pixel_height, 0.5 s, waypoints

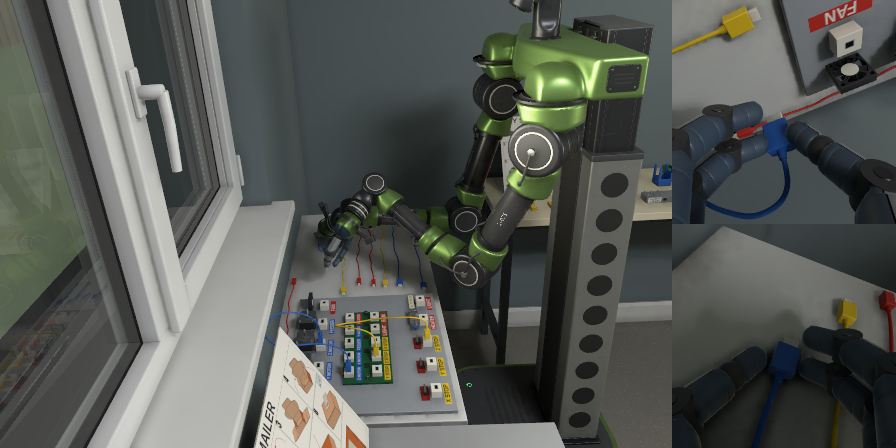R -86 857 1735, -6 49 87, 91 -32 25, 22, tips 0 -20 145, 12 21 146, -12 17 146. L -77 769 1354, -50 86 -9, -37 -30 -88, 12, tips 0 10 145, 12 -23 147, -12 -17 146. Base. Camera 877, -3 44 90, 100 8 0

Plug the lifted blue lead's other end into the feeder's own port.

R330228016500500499479t500518497i500502500m500473486 L329260108500500500488t500484493i500499500m500523490 B500500500
